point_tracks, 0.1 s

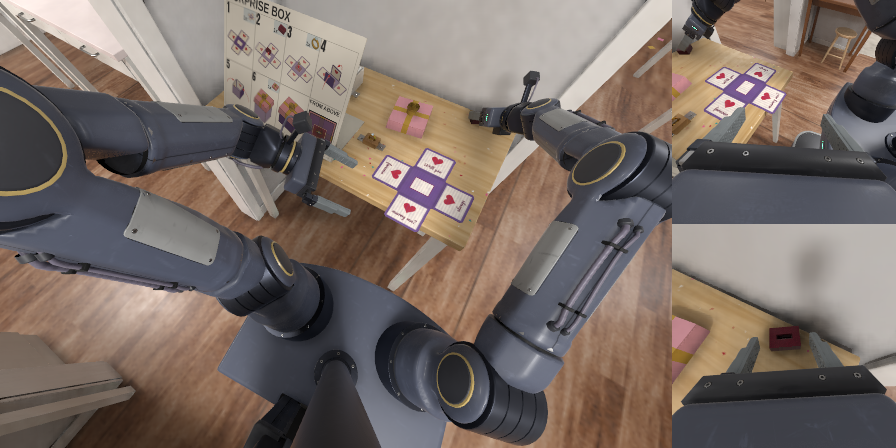R 451 -327 760, -2 -44 90, 100 -2 1, 72. L 23 -79 521, 84 34 42, -15 90 -42, 110. Base. Camera 592, 0 -42 -91
0: (510.5, 116.4, 0.652)
1: (469.7, 114.4, 0.759)
2: (500.2, 113.8, 0.760)
10: (293.1, 158.9, 0.471)
11: (341.6, 212.6, 0.494)
12: (350.2, 160.0, 0.548)
base: (0.000, 0.000, 0.000)

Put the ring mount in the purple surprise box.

0: (505.7, 116.9, 0.670)
1: (466.7, 114.6, 0.777)
2: (496.5, 114.2, 0.778)
10: (293.1, 158.9, 0.471)
11: (341.6, 212.7, 0.494)
12: (350.2, 160.1, 0.548)
